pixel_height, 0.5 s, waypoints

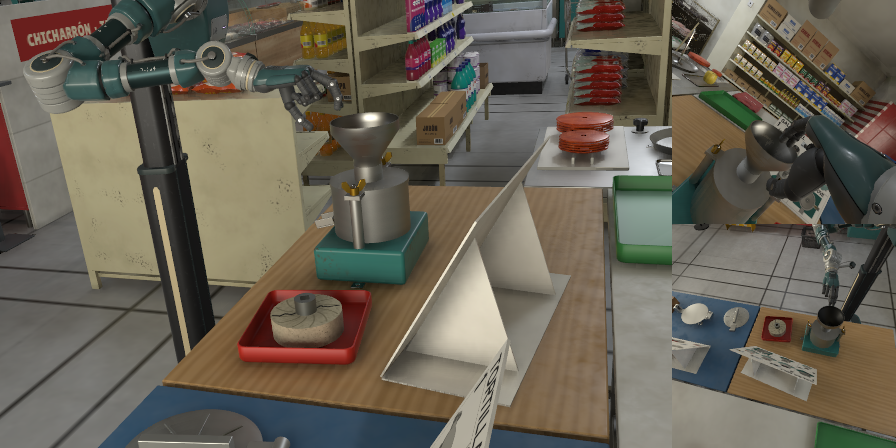R -53 279 1328, 53 84 -12, 82 -54 -20, 57, tips 15 11 124, 24 82 126, 6 83 125, -10 40 66, -21 39 60. Base. Camera 588, -3 36 93, 100 9 0

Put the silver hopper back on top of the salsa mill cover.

R316085368500500500501t499500500i500500500m500500500r500500500l500500500
